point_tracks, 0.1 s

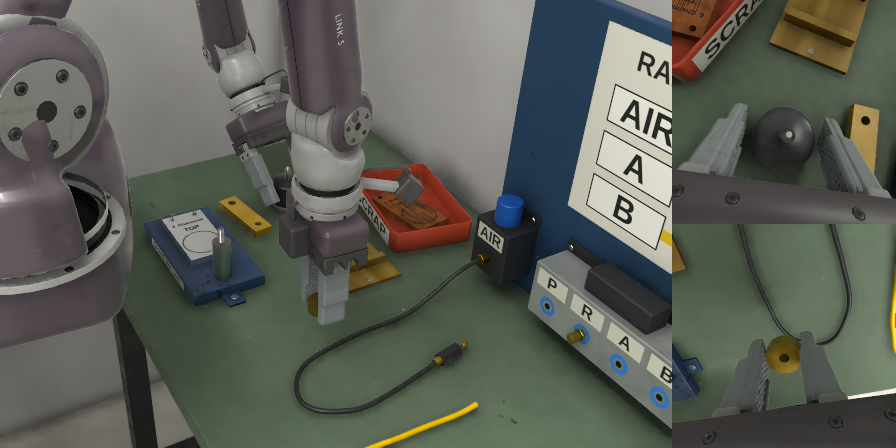R -14 83 875, -4 83 56, 46 51 -73, 30. L -68 -53 1194, 40 92 5, -74 35 -58, 66. Base. Camera 1424, 3 -83 -55
0: (325.4, 206.3, 0.808)
1: (311.9, 286.4, 0.893)
2: (332.6, 313.2, 0.856)
10: (256.4, 112.4, 1.188)
11: (266.5, 196.8, 1.169)
12: (311.0, 177.9, 1.219)
base: (0.000, 0.000, 0.000)

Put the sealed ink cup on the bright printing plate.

0: (325.4, 206.1, 0.808)
1: (318.0, 294.1, 0.882)
2: (326.2, 304.7, 0.867)
10: (256.5, 112.4, 1.189)
11: (277.2, 192.2, 1.181)
12: (301.0, 182.2, 1.207)
